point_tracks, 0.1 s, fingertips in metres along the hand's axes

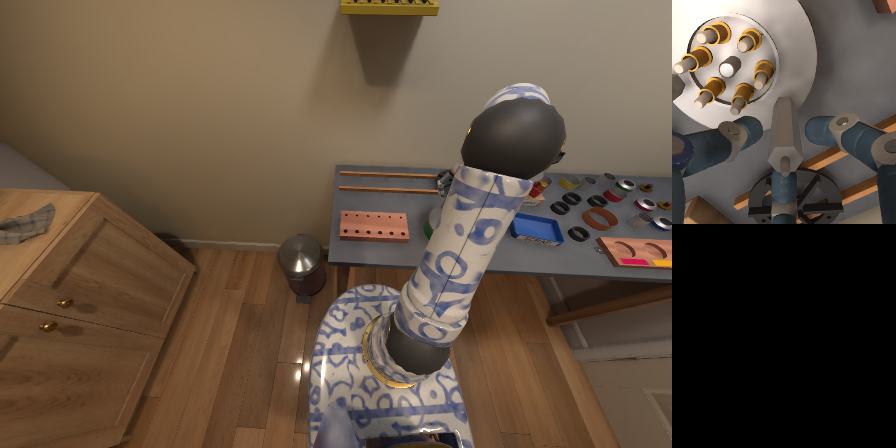R 374 -95 718, 1 55 83, -38 -77 52, 33, tips 0 -25 147, 21 12 146, -21 13 146. Base. Camera 671, 0 -56 -83
0: (470.4, 164.4, 0.618)
1: (457.3, 199.2, 0.704)
2: (446.6, 187.5, 0.731)
3 thumb: (0.000, -0.025, 0.147)
4 index: (0.021, 0.012, 0.146)
5 middle: (-0.021, 0.013, 0.146)
base: (0.000, 0.000, 0.000)

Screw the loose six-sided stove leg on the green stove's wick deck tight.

0: (470.3, 164.2, 0.619)
1: (459.8, 197.3, 0.708)
2: (443.9, 189.3, 0.728)
5 middle: (-0.021, 0.012, 0.147)
